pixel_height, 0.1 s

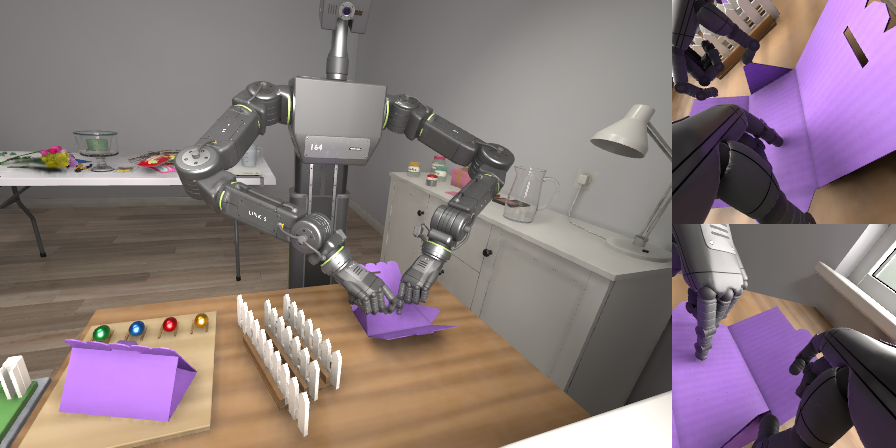R 101 379 532, 26 96 5, 82 -19 -54, 29, tips 16 12 90, 13 69 92, 5 37 62, -8 34 55, -18 33 50. L 203 408 616, 8 100 6, 76 -10 64, 57, tips 13 11 103, 12 -82 106, 5 -37 62, -9 -33 56, -18 -33 50. Base. Camera 424, 2 35 94, 100 -7 0

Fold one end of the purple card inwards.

R380315032503519489501t498498500i500499500m500500500r500499500l500500500 L410303010502500498498t500500500i502504501m500501501r500500500l501500500 B500500500
